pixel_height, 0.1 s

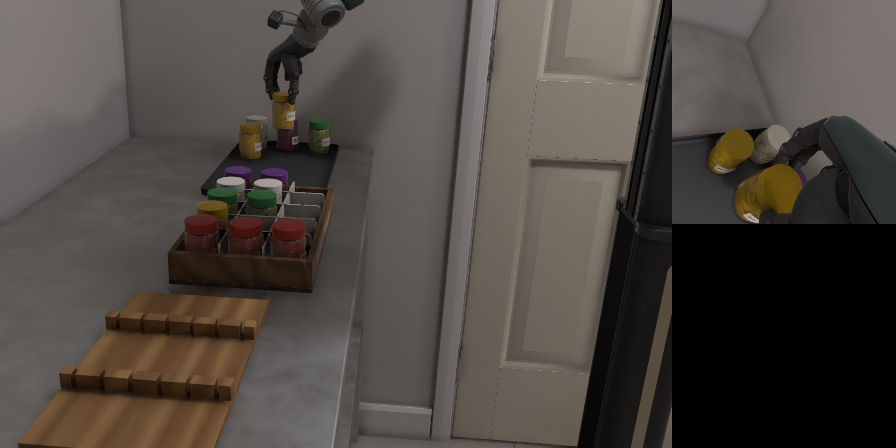R -104 297 1542, -1 100 1, -65 -2 76, 40, tips 15 19 124, 24 73 125, 6 74 125, -10 40 59, -21 40 53. Base. Camera 446, 1 36 93, 100 -3 0

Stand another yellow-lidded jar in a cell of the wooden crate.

R280089168500500500485t501514498i499493499m500494498r500501498l500500499 B500500500
